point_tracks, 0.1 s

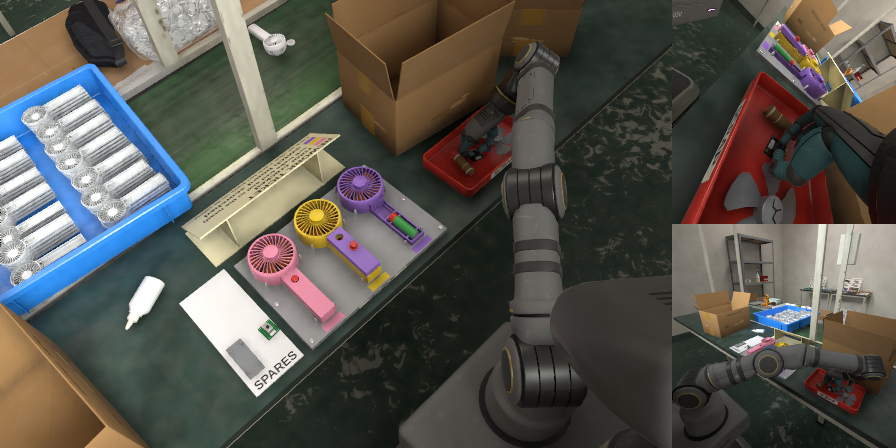R 286 -144 1172, 3 58 82, -93 33 -19, 4, tips 15 26 91, 16 46 92, 6 37 53. Base. Camera 922, -10 -56 -83
0: (482.7, 110.8, 1.074)
1: (477.4, 151.8, 1.174)
2: (467.4, 155.2, 1.169)
3: (0.015, 0.026, 0.091)
4: (0.016, 0.046, 0.092)
5: (0.006, 0.037, 0.053)
base: (0.000, 0.000, 0.000)

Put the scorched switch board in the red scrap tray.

0: (482.7, 110.8, 1.074)
1: (477.7, 151.7, 1.174)
2: (467.0, 155.4, 1.169)
3: (0.015, 0.025, 0.091)
4: (0.016, 0.048, 0.092)
